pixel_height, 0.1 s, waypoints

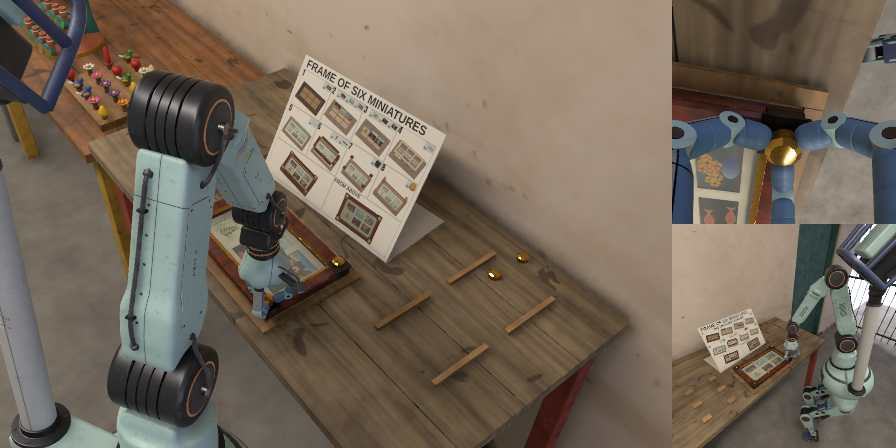R -120 1033 862, 0 100 0, -95 0 -31, 20, tips 0 -19 131, 15 9 131, -16 8 132. Base. Camera 1075, 1 69 72, 100 -1 0

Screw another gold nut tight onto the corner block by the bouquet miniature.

R266302041500502500485t500502499i496498498m506497496 B500500500
